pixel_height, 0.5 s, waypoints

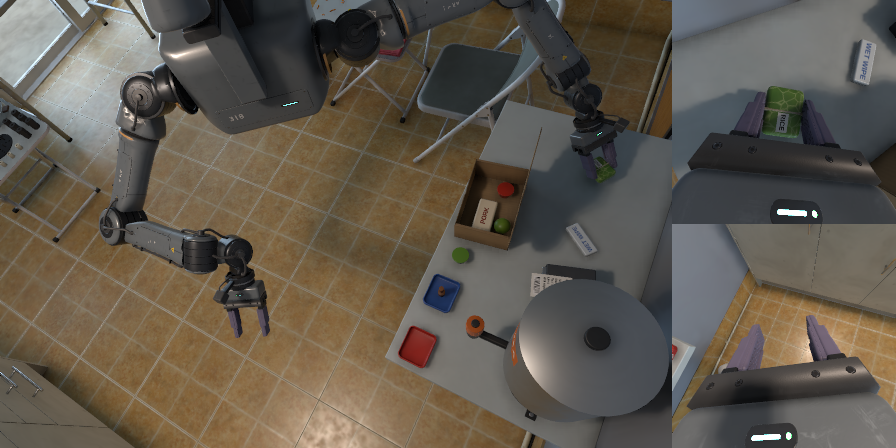R -446 1060 256, 0 67 -74, -100 0 -1, 60. L 465 1160 663, 29 78 -56, -89 0 -46, 51. Base. Camera 1217, -19 88 43, 98 22 0

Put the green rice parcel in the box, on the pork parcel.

R251329157 L603163078500500500497 B500500500
